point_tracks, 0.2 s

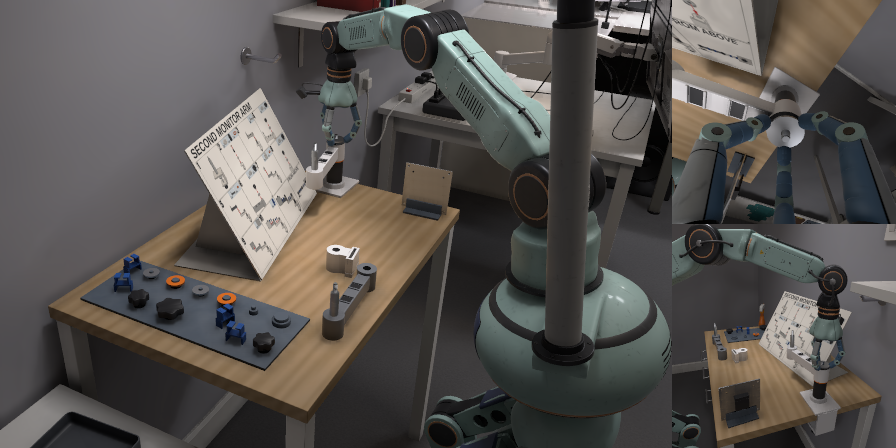R 0 -220 1672, -5 88 48, 44 -41 80, 37, tips 0 -26 146, 24 13 146, -23 14 146. Base. Camera 1529, 5 -88 -48
0: (337.2, 90.2, 1.614)
1: (329.8, 139.8, 1.649)
2: (339.8, 132.9, 1.694)
3: (0.000, -0.026, 0.146)
4: (0.024, 0.013, 0.146)
5: (-0.023, 0.014, 0.146)
base: (0.000, 0.000, 0.000)

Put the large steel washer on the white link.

0: (337.3, 90.2, 1.614)
1: (331.2, 138.8, 1.655)
2: (338.6, 133.7, 1.689)
3: (0.000, -0.022, 0.145)
4: (0.018, 0.010, 0.144)
5: (-0.019, 0.012, 0.145)
